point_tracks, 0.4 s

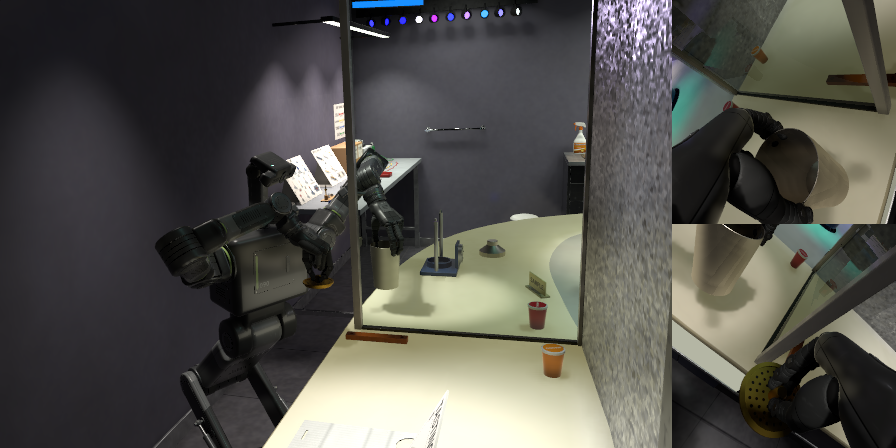R -48 143 1639, 5 97 22, 97 0 -23, 7, tips 15 33 124, 25 54 126, 6 56 125, -10 42 56, -22 41 51. L 147 71 1760, 5 97 23, -54 -16 83, 79, tips 16 1 124, 23 -93 125, 6 -93 125, -10 -43 56, -22 -42 51. Base. Camera 663, -5 -97 -23
0: (314.9, 232.8, 1.612)
1: (312.9, 274.9, 1.642)
2: (322.3, 275.1, 1.636)
3: (0.015, 0.033, 0.124)
4: (0.025, 0.054, 0.126)
5: (0.006, 0.056, 0.125)
6: (-0.010, 0.042, 0.056)
7: (-0.022, 0.041, 0.051)
10: (383.2, 207.5, 1.732)
11: (374.7, 243.9, 1.801)
12: (395.1, 250.5, 1.719)
13: (0.016, 0.001, 0.124)
14: (0.023, -0.093, 0.125)
15: (0.006, -0.093, 0.125)
16: (-0.010, -0.043, 0.056)
17: (-0.022, -0.042, 0.051)
base: (0.000, 0.000, 0.000)

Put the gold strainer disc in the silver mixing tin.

0: (315.1, 231.6, 1.617)
1: (314.3, 273.5, 1.646)
2: (321.3, 273.7, 1.642)
3: (0.017, 0.046, 0.121)
4: (0.022, 0.046, 0.123)
5: (0.006, 0.051, 0.122)
7: (-0.021, 0.041, 0.051)
10: (383.3, 207.4, 1.732)
11: (376.2, 244.3, 1.794)
12: (393.5, 249.9, 1.725)
13: (0.017, -0.026, 0.124)
14: (0.021, -0.077, 0.125)
15: (0.007, -0.082, 0.124)
